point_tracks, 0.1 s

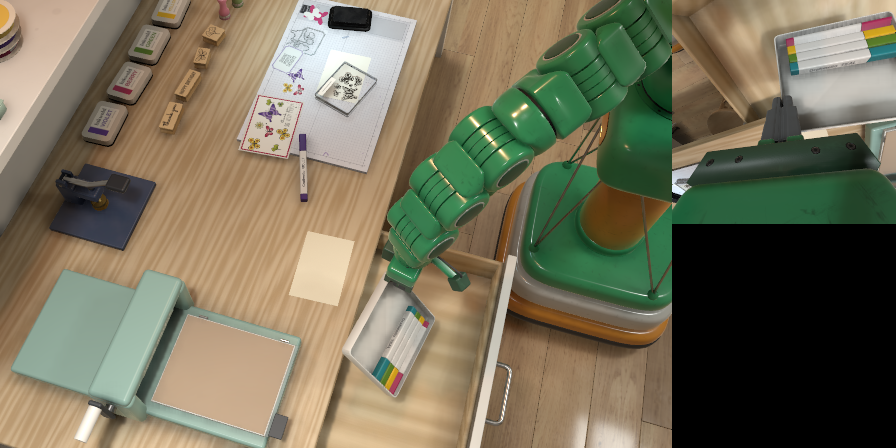R 118 99 1218, -5 46 89, -47 77 -42, 2. Camera 1192, 1 -47 -88
0: (412.3, 250.9, 1.111)
1: (404.9, 274.6, 1.222)
2: (399.4, 284.9, 1.213)

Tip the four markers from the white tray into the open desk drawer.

0: (420.0, 259.8, 1.115)
1: (404.0, 280.2, 1.227)
2: (400.3, 290.0, 1.218)
